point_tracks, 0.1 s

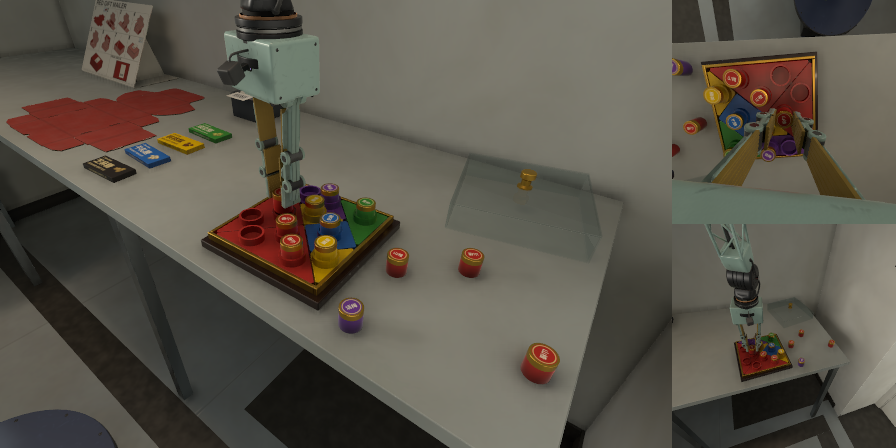R -92 -63 657, -1 82 57, -68 -43 60, 33. Base. Camera 1236, 1 -82 -57
0: (276.0, 118.4, 0.589)
1: (290.7, 192.2, 0.642)
2: (272.6, 180.9, 0.673)
base: (0.000, 0.000, 0.000)

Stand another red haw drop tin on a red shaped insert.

0: (277.4, 121.5, 0.593)
1: (290.9, 193.9, 0.647)
2: (274.8, 183.8, 0.676)
